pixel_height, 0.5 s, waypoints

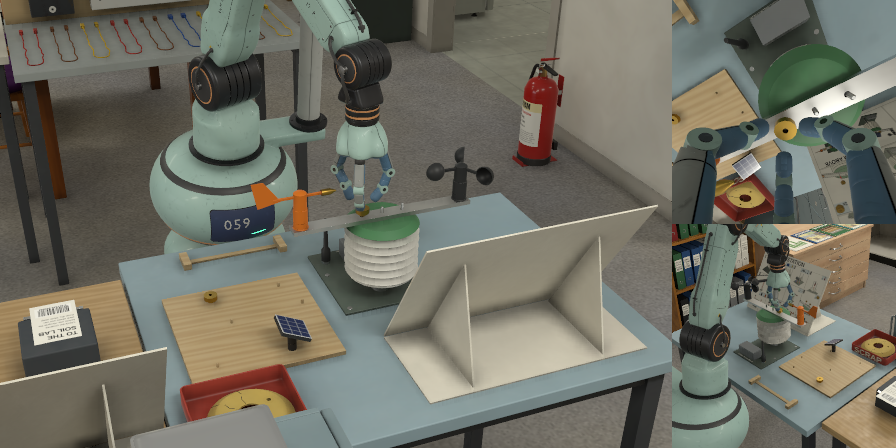R 45 770 1463, 1 100 0, 80 -1 -60, 35, tips 0 -25 146, 22 12 147, -22 13 146. Base. Camera 979, 0 49 87, 100 0 0

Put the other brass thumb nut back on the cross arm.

R318168240500446500501t500501500i500500500m501500500 B500500500
